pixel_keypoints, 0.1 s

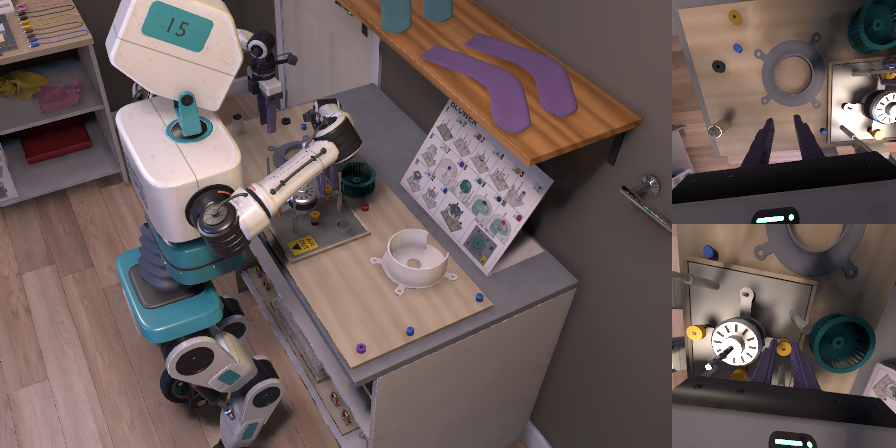R -24 -102 1962, -1 72 69, 87 -33 36, 25. L -198 -291 2040, 0 72 69, 51 59 -62, 37. Base. Camera 2142, 0 -72 -69

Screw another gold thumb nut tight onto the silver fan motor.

R491394500482449499500440501 L429298500 B500500500
